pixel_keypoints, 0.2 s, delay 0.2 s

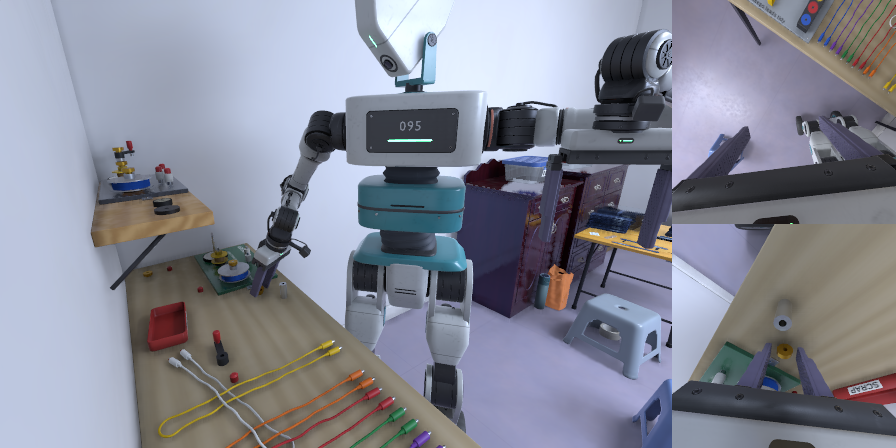R -232 195 993, -38 81 46, -40 30 -86, 46. L 417 19 524, 3 95 32, -96 -6 27, 128. Base. Camera 515, -3 -95 -32

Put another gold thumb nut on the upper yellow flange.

R439554496430586499417601499 L773405500 B500500500
